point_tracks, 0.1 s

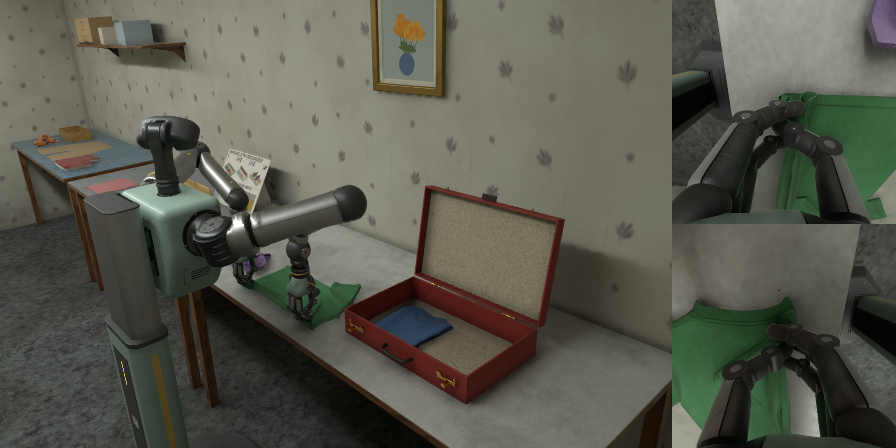R -102 296 1779, 6 93 36, -76 28 -59, 0, tips 0 1 139, 23 -8 139, 0 15 149, -23 2 144. L -330 209 2037, 7 93 36, 76 -28 58, 0, tips 0 -3 139, 23 11 139, 0 -15 150, -23 4 143. Base. Camera 949, -6 -93 -36
0: (300.5, 281.2, 1.735)
1: (306.1, 313.0, 1.784)
2: (301.2, 315.4, 1.773)
3: (0.000, 0.001, 0.139)
4: (0.023, -0.008, 0.139)
5: (0.000, 0.015, 0.149)
6: (-0.023, 0.002, 0.144)
10: (241.9, 249.8, 1.993)
11: (248.4, 278.3, 2.043)
12: (243.7, 280.2, 2.031)
13: (0.000, -0.003, 0.139)
14: (0.023, 0.011, 0.139)
15: (0.000, -0.015, 0.150)
16: (-0.023, 0.004, 0.143)
base: (0.000, 0.000, 0.000)

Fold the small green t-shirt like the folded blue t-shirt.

0: (299.6, 281.8, 1.733)
1: (307.6, 312.6, 1.788)
2: (298.0, 317.1, 1.765)
3: (0.000, -0.024, 0.144)
4: (0.023, 0.020, 0.146)
5: (0.000, 0.023, 0.146)
6: (-0.023, 0.021, 0.146)
10: (241.3, 250.2, 1.991)
11: (249.7, 278.0, 2.046)
12: (241.1, 281.4, 2.024)
13: (0.000, 0.022, 0.144)
14: (0.023, -0.023, 0.147)
15: (0.000, -0.023, 0.146)
16: (-0.023, -0.021, 0.146)
